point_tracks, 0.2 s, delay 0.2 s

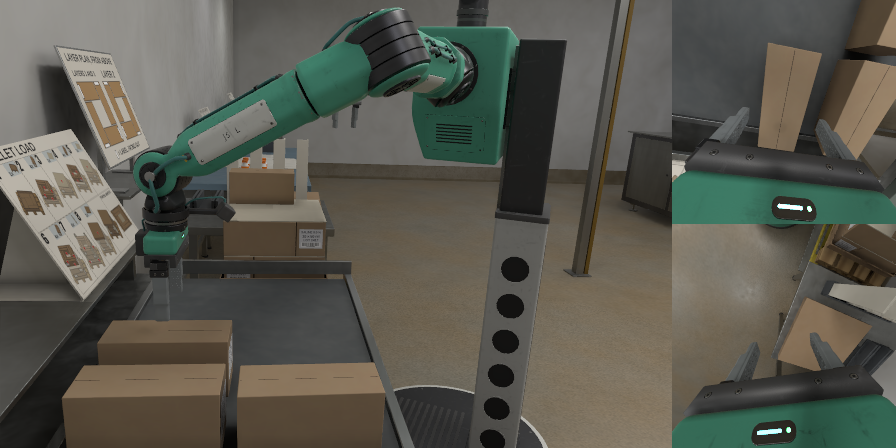R 31 -367 1986, -6 96 27, -80 11 -59, 75. L -269 120 867, -4 96 27, 10 27 -96, 99. Base. Camera 1267, 4 -97 -26
0: (345.6, 90.3, 1.954)
1: (353.5, 123.6, 2.014)
2: (333.2, 123.7, 1.958)
10: (165.7, 226.2, 0.835)
11: (160.8, 313.6, 0.810)
12: (175.5, 283.5, 0.925)
base: (0.000, 0.000, 0.000)

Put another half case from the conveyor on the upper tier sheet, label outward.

0: (345.7, 90.3, 1.954)
1: (353.6, 123.6, 2.014)
2: (333.2, 123.7, 1.958)
10: (165.5, 231.7, 0.839)
11: (160.6, 318.9, 0.814)
12: (175.3, 288.3, 0.928)
